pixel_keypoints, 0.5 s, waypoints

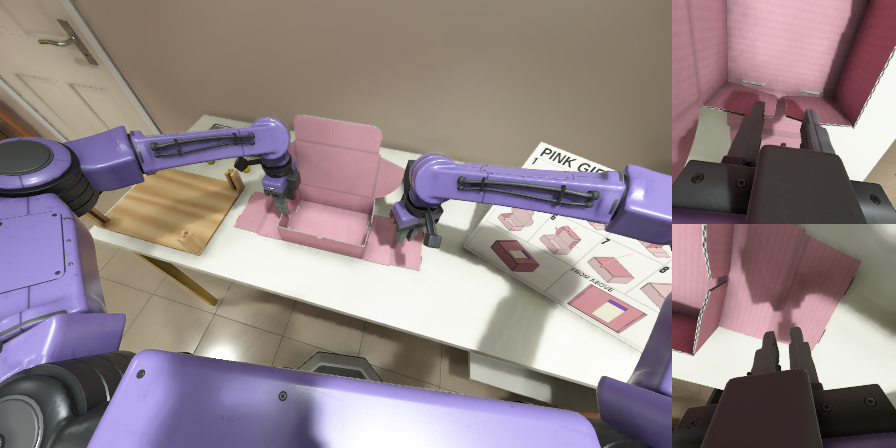R 170 29 622, -3 53 84, 97 -20 16, 15. L -135 -59 684, 0 57 82, -27 79 -55, 41. Base. Head 7 56. Camera 617, 0 -56 -83

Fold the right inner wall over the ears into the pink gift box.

R603485555582524551593525539 L442424518445486511454459518 B500500500
